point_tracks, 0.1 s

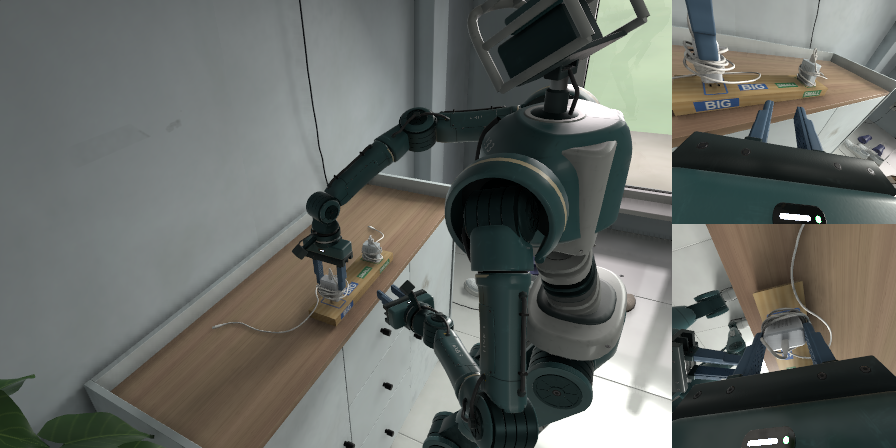R -12 142 1187, 8 86 50, -85 -21 49, 53. L 130 172 1198, -42 -27 87, 89 -29 34, 30. Base. Camera 809, -8 -86 -50
0: (325.7, 239.5, 1.126)
1: (342.6, 284.2, 1.169)
2: (317.8, 276.5, 1.204)
10: (414.0, 312.5, 1.094)
11: (395.5, 288.2, 1.206)
12: (378.3, 295.1, 1.189)
base: (0.000, 0.000, 0.000)

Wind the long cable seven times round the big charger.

0: (326.2, 241.2, 1.127)
1: (341.9, 285.2, 1.172)
2: (320.2, 278.5, 1.203)
10: (413.9, 312.4, 1.094)
11: (395.5, 288.2, 1.206)
12: (378.2, 295.0, 1.189)
